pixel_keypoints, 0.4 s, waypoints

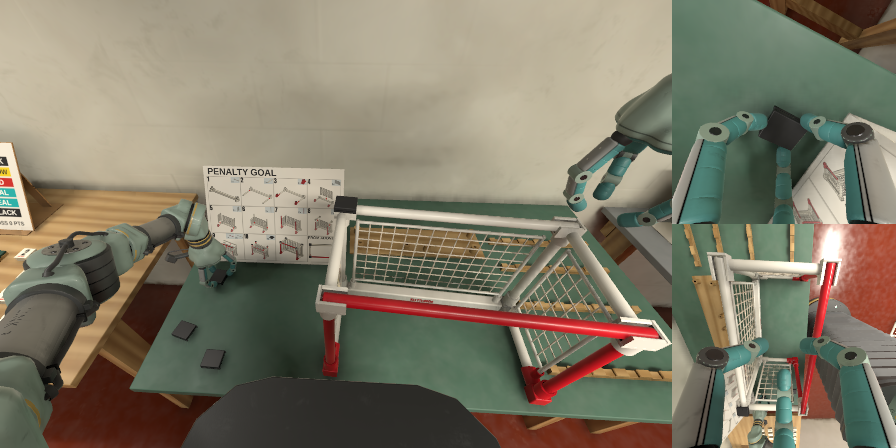R 349 -28 360, 0 72 70, -57 58 -59, 41, tips 0 -29 147, 25 15 147, -25 14 146. L -357 153 842, 1 71 70, -76 -45 47, 44, tips 0 30 146, 26 -15 146, -25 -15 147. Base. Head 3 44. Camera 715, 0 -72 -70

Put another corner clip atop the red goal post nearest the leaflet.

R844328500t500500500i500500500m500500500 L372529429383563435390578438t500487496i484509494m516510494 B500500500
